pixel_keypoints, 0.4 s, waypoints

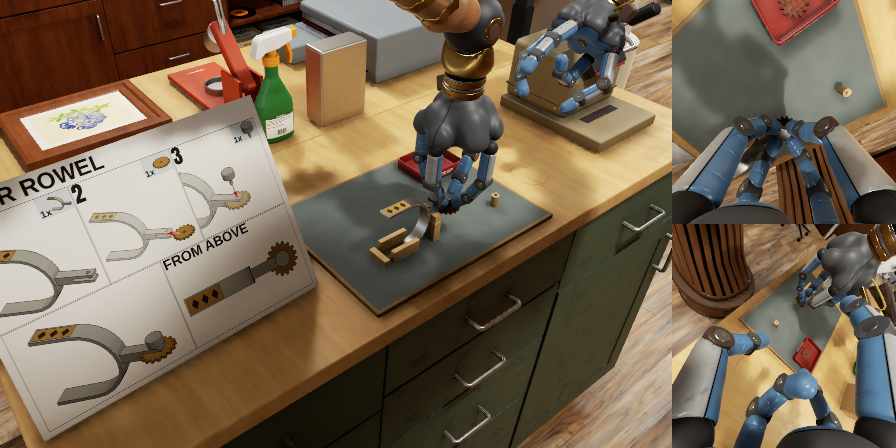R 365 -222 1085, -54 84 6, -66 -47 59, 65, tips 0 -42 179, 109 0 179, 0 42 179, 26 0 113. L 183 -50 1019, -1 78 62, 65 -47 60, 15, tips 0 17 179, 18 0 179, 0 -17 179, -16 1 178. Camera 1572, 0 -78 -62

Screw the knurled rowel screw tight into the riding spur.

R747220500731322498686295501t500500500i500500500m500500500r500500501 L620356500616445502605461498t500501500i502500500m500498500r499500500
